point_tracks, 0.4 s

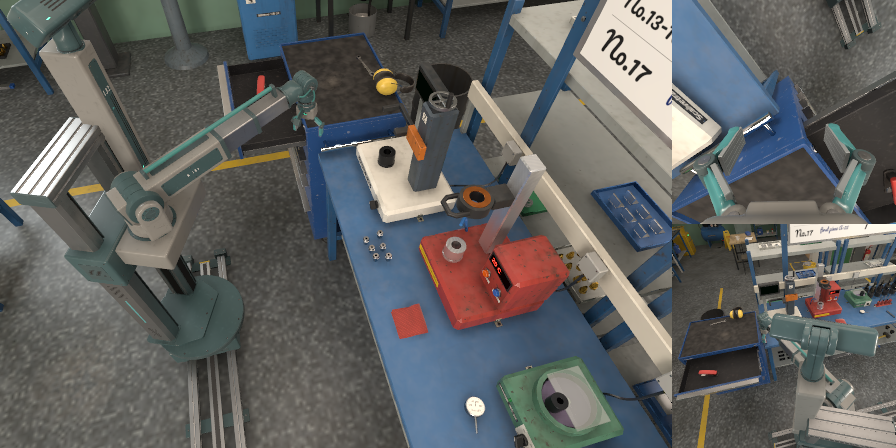R -112 -376 1681, 0 58 81, -95 -25 18, 96. Base. Camera 1311, 0 -59 -81
0: (305.8, 106.5, 1.584)
1: (320.9, 133.5, 1.671)
2: (294.2, 127.5, 1.692)
base: (0.000, 0.000, 0.000)

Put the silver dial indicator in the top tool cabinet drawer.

0: (305.7, 106.5, 1.583)
1: (320.9, 133.5, 1.670)
2: (294.1, 127.6, 1.691)
base: (0.049, -0.117, -0.173)
